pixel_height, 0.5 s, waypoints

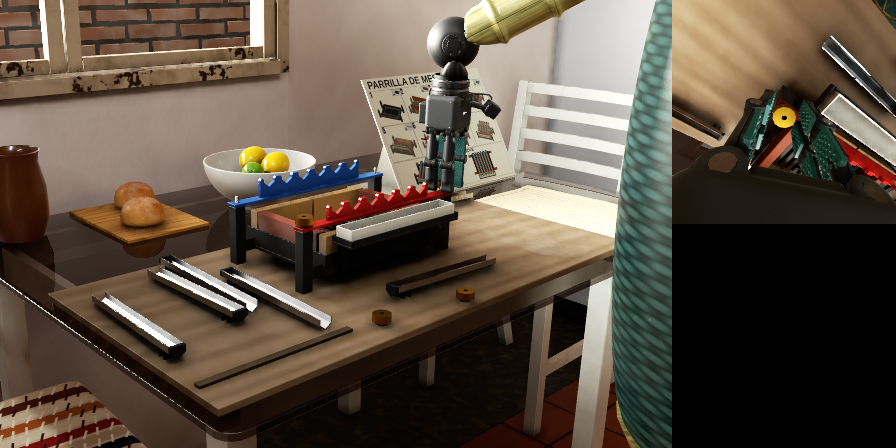R 194 350 1397, -1 100 0, -48 0 -88, 34. Base. Camera 515, 0 30 95, 100 -2 0

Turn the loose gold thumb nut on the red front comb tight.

R444177165500501500481 B500500500
